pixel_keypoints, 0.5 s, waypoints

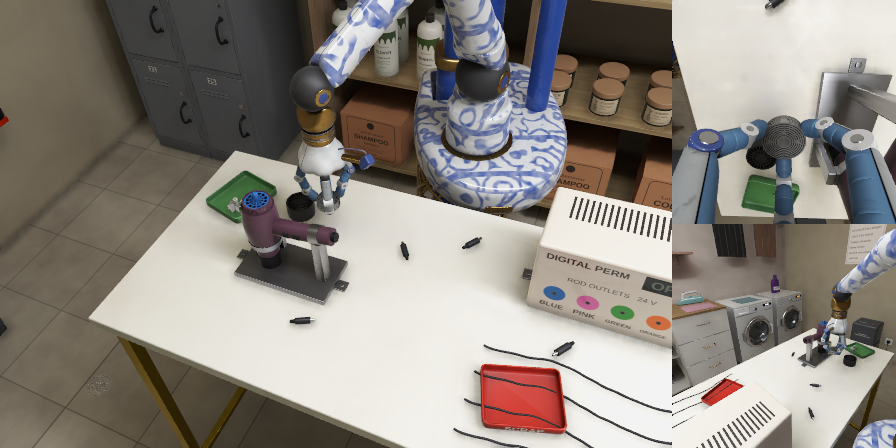R -16 -51 1212, 9 69 72, -80 48 -36, 39, tips 0 -27 146, 24 14 146, -24 14 146. Base. Camera 935, -9 -70 -71

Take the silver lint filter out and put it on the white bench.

R495433553509490546491505551t500505499i494496498m506496498 B500500500
